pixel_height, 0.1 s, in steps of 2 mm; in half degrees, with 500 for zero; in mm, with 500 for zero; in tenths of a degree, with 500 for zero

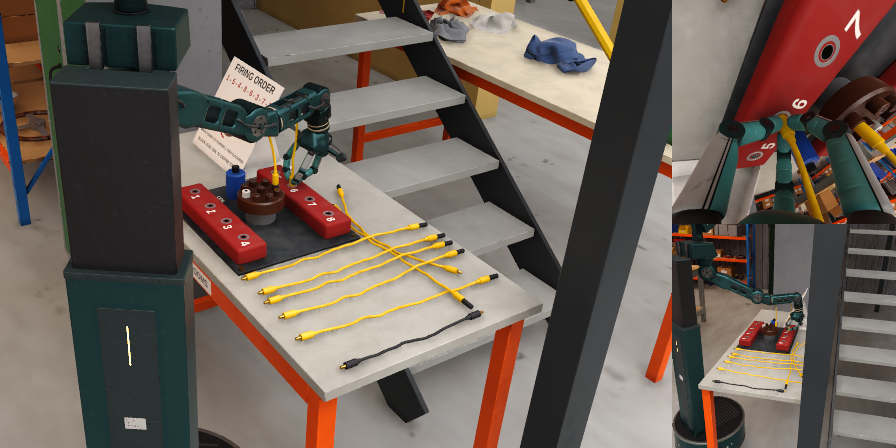R -55 1017 2013, -42 88 -20, -73 -46 -50, 10, tips 0 -11 150, 12 7 151, -13 8 152. Base. Camera 1952, 3 50 87, 100 -6 0

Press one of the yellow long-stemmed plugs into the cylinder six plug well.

R293181463499500500505t500517489i477486483m525486482 B500500500
